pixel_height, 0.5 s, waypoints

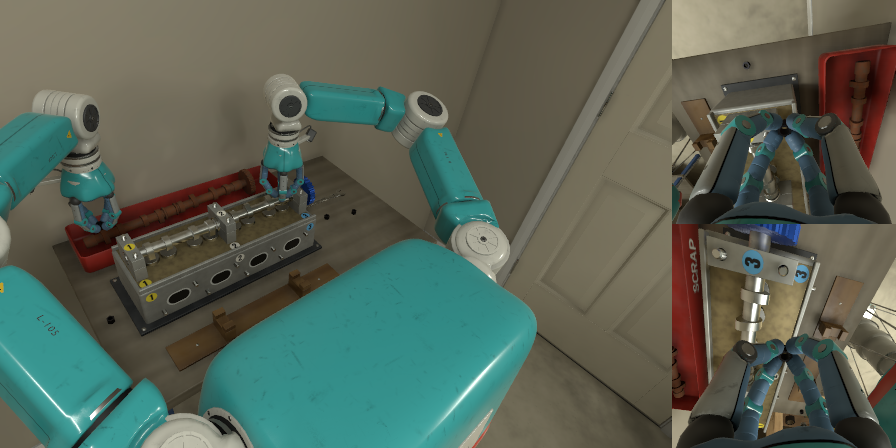R -51 542 736, 1 100 0, 15 0 -99, 9, tips 0 -10 123, 12 0 123, 0 13 124, -12 0 123. L -369 546 594, -1 100 0, -97 -1 22, 10, tips 0 13 123, 12 0 123, 0 -11 123, -11 0 123. Base. Camera 732, 8 64 76, 99 -12 0

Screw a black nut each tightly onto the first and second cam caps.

R245199194500409501491t500505497i494500497m500491496r506500497 L111221192500413499490t500496497i493501497m500506497r506500497 B500500500
